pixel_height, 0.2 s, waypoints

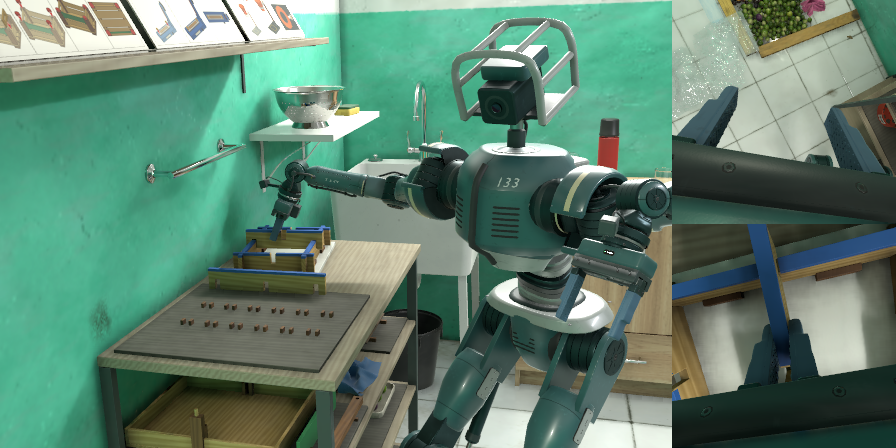R -201 602 2142, -37 93 6, 15 0 99, 11. L 371 453 1071, -45 83 -32, -58 -1 81, 84. Base. Camera 681, -1 26 97, 100 3 0

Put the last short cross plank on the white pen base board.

R274239066500500500489 L588321228
